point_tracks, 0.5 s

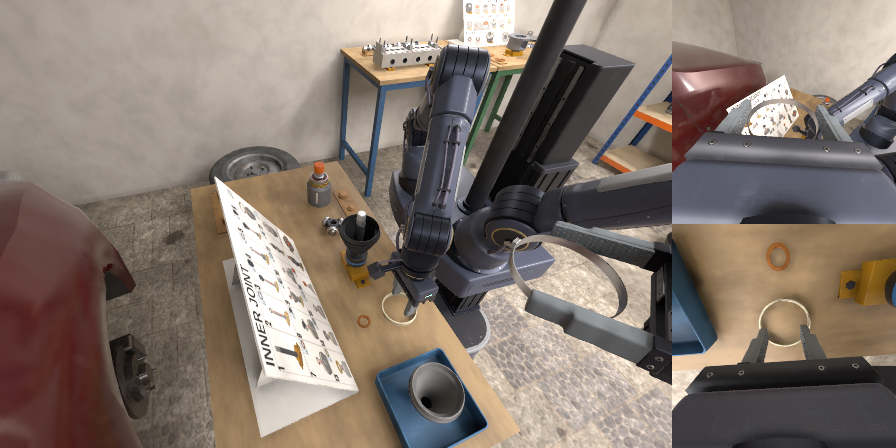R 152 173 699, -4 70 71, -36 -68 64, 46. L 200 38 279, -79 -32 52, 60 -55 58, 92. Base. Camera 656, 4 -70 -71
0: (413.5, 268.0, 0.613)
1: (409.3, 311.8, 0.677)
2: (394.9, 287.6, 0.720)
10: (754.4, 331.8, 0.216)
11: (565.9, 230.2, 0.311)
12: (542.2, 309.2, 0.246)
base: (0.000, 0.000, 0.000)

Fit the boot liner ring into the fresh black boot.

0: (410.2, 275.8, 0.634)
1: (408.4, 321.3, 0.692)
2: (390.8, 291.0, 0.746)
10: (754.5, 332.1, 0.216)
11: (564.9, 233.7, 0.307)
12: (543.8, 304.1, 0.250)
